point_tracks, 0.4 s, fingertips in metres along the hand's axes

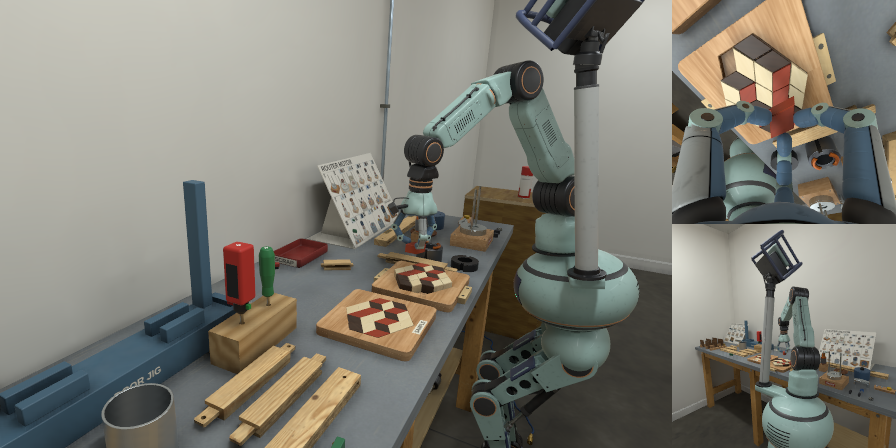R 212 56 1142, -2 95 30, -8 -31 95, 27, tips 0 -23 133, 17 10 132, -17 11 133. Base. Camera 487, 2 -96 -29
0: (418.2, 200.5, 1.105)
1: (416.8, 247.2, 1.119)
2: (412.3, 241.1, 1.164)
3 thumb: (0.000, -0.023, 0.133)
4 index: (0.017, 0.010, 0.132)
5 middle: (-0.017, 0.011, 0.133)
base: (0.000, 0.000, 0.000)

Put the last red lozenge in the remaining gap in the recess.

0: (425.4, 224.0, 1.041)
1: (422.5, 272.1, 1.062)
2: (419.7, 267.1, 1.092)
3 thumb: (0.000, -0.020, 0.131)
4 index: (0.016, 0.007, 0.131)
5 middle: (-0.016, 0.008, 0.132)
